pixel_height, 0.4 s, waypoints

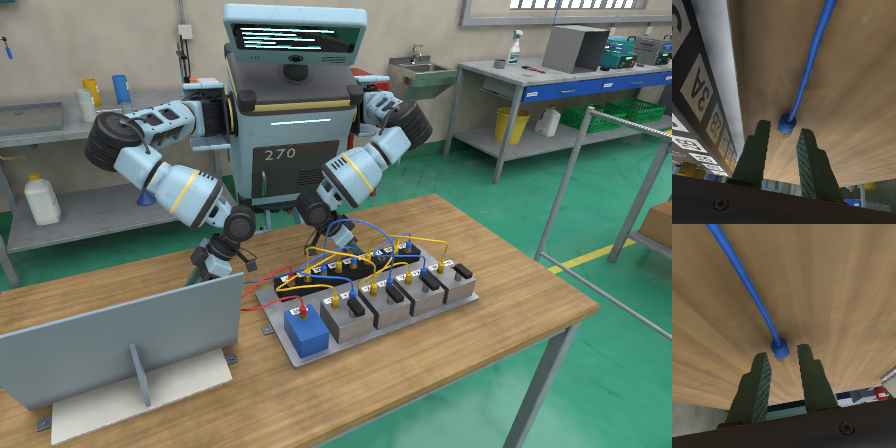R -313 672 760, -58 76 -29, 45 0 -89, 25. L 85 671 961, 57 76 29, -45 0 89, 25. Base. Camera 696, 2 52 85, 100 -4 0

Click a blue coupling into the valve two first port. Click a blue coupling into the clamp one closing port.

R188294017500500500500 L355250017 B500500500
